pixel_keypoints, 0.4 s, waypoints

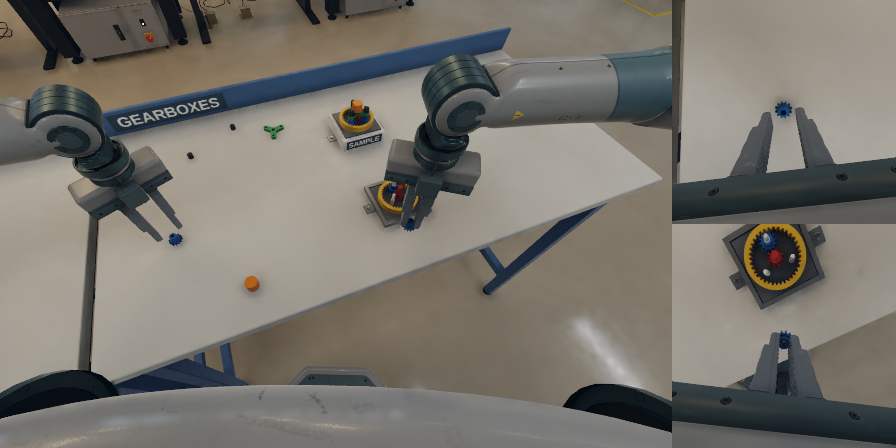R 143 -9 571, 0 54 84, 97 21 -14, 13. L -342 8 604, 0 54 84, 73 -58 36, 32. Base. Camera 566, 0 -54 -84

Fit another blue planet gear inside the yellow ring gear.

R574375592557441575566444577 L296448501
